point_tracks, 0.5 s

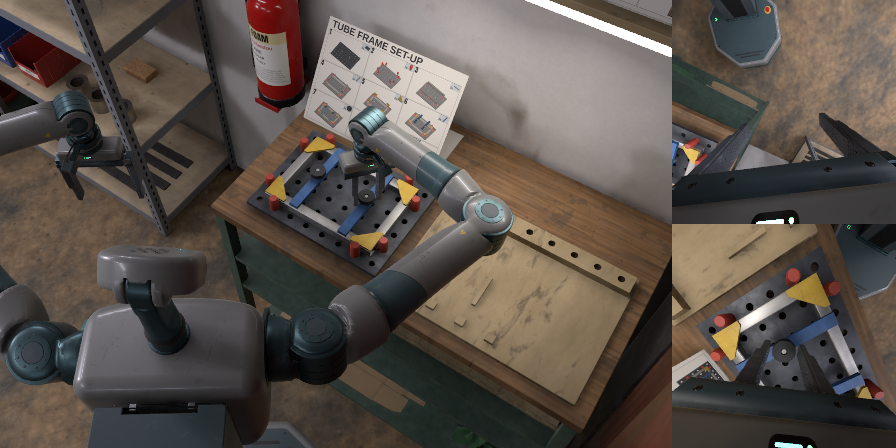R 77 -68 1760, 2 57 82, -96 25 -15, 51. L -514 -72 1605, 2 57 82, -100 3 1, 128. Base. Camera 1510, -2 -56 -82
0: (366.6, 165.3, 1.662)
1: (379.2, 192.3, 1.766)
2: (352.2, 199.2, 1.755)
10: (93.5, 157.5, 1.506)
11: (77.2, 192.2, 1.605)
12: (141.9, 190.5, 1.604)
base: (0.000, 0.000, 0.000)

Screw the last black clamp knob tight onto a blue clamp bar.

0: (366.3, 165.2, 1.662)
1: (376.0, 194.9, 1.761)
2: (355.6, 196.5, 1.760)
10: (93.6, 157.5, 1.506)
11: (77.2, 192.2, 1.605)
12: (142.0, 190.5, 1.604)
